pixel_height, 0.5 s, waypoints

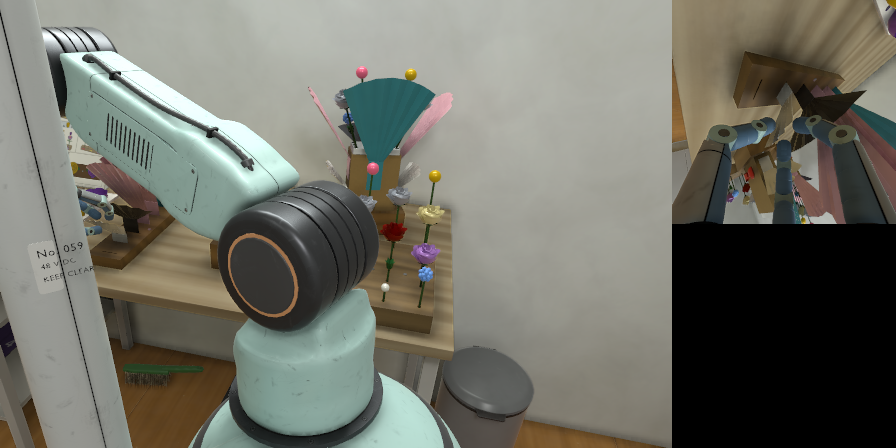R -457 507 900, 44 69 57, 15 -68 72, 24, tips 0 -20 146, 17 10 146, -17 10 147. Base. Camera 570, 3 47 88, 100 -7 0

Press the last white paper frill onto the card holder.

R105223048500499500501t500500500i500500500m500500499 B500500500
